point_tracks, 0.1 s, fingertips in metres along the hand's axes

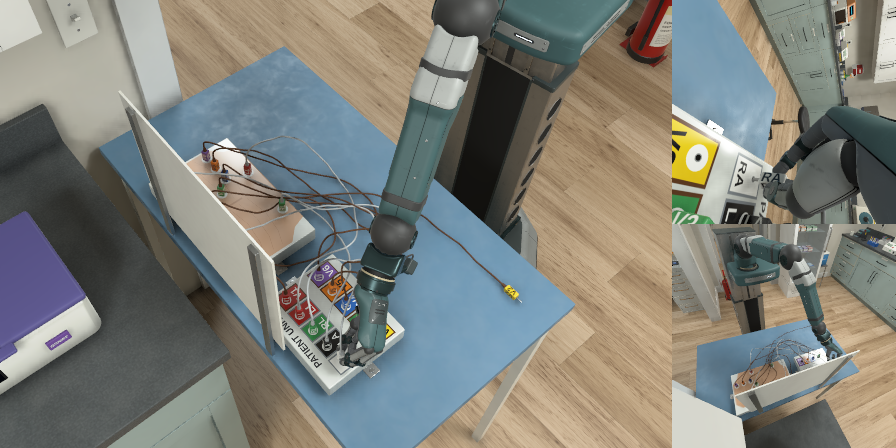R 14 226 1208, -55 58 60, 19 79 -59, 0, tips 15 36 123, 16 59 124, 7 45 62. Base. Camera 1199, 1 -55 -83
0: (384.1, 318.7, 1.136)
1: (341.9, 347.7, 1.214)
2: (344.2, 358.2, 1.202)
3 thumb: (0.015, 0.036, 0.123)
4 index: (0.016, 0.059, 0.124)
5 middle: (0.007, 0.045, 0.062)
base: (0.000, 0.000, 0.000)

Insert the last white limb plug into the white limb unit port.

0: (383.8, 319.2, 1.144)
1: (342.2, 348.9, 1.221)
2: (344.2, 359.1, 1.209)
3 thumb: (0.018, 0.057, 0.114)
4 index: (0.020, 0.038, 0.115)
5 middle: (0.006, 0.045, 0.063)
